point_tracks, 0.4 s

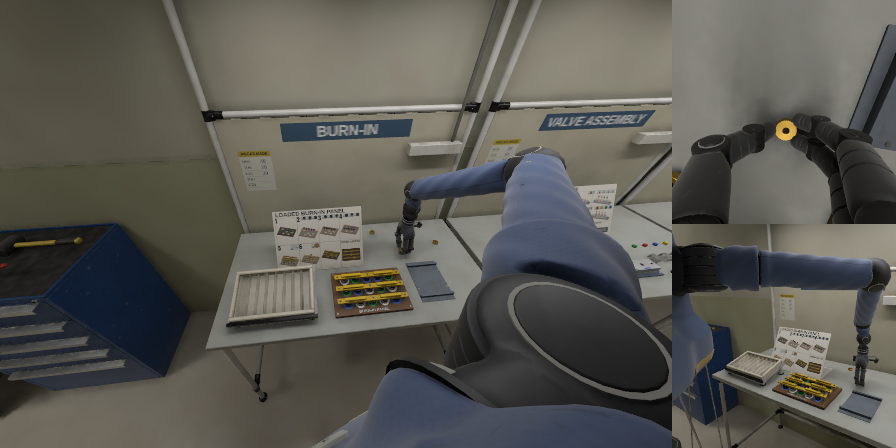R 349 127 1198, 0 77 64, 24 62 -75, 20, tips 0 -22 176, 15 20 177, -15 20 177. Base. Camera 889, 0 -77 -64
0: (404.7, 230.0, 1.122)
1: (398.6, 244.3, 1.213)
2: (402.0, 249.4, 1.183)
3: (0.000, -0.022, 0.176)
4: (0.015, 0.020, 0.177)
5: (-0.015, 0.020, 0.177)
base: (0.000, 0.000, 0.000)

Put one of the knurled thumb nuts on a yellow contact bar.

0: (403.7, 228.9, 1.102)
1: (398.3, 244.5, 1.188)
2: (400.4, 247.7, 1.169)
3: (0.000, -0.014, 0.173)
4: (0.015, 0.014, 0.176)
5: (-0.015, 0.014, 0.176)
